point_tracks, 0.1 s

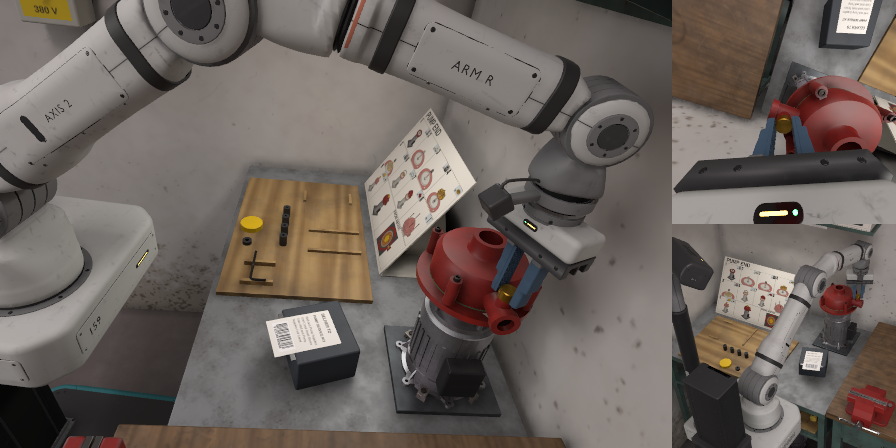R 221 83 515, -11 80 58, -43 -57 70, 22. Base. Camera 637, 11 -81 -58
0: (549.6, 210.3, 0.445)
1: (522.4, 300.0, 0.501)
2: (498.2, 277.6, 0.530)
base: (0.000, 0.000, 0.000)

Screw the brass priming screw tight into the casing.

0: (550.1, 211.1, 0.445)
1: (525.8, 303.6, 0.497)
2: (495.8, 275.8, 0.533)
